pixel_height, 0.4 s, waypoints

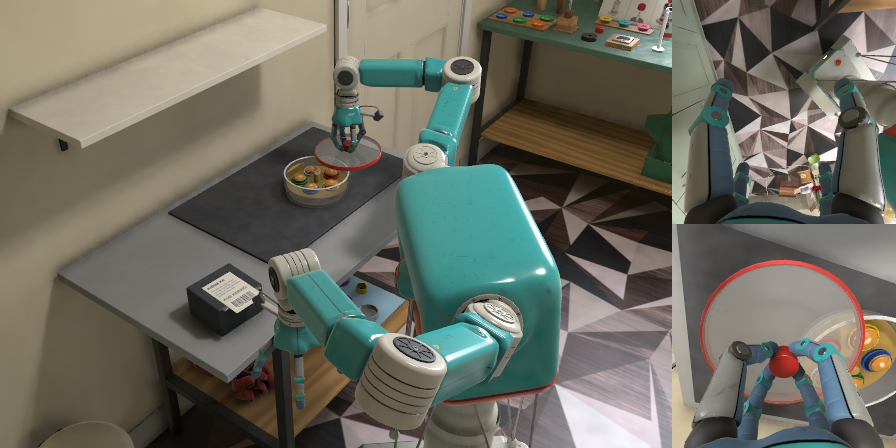R 27 979 1767, 1 100 1, -92 1 -39, 20, tips 0 -17 123, 17 0 123, 0 16 123, -16 0 123. L -68 935 897, -1 100 0, -8 0 100, 126, tips 0 73 123, 73 0 123, 0 -73 123, -73 0 123. Base. Camera 1081, 0 57 82, 100 0 0

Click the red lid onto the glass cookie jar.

R323156102500500500485t500505498i492500497m500492496r506500497 L298369146 B500500500
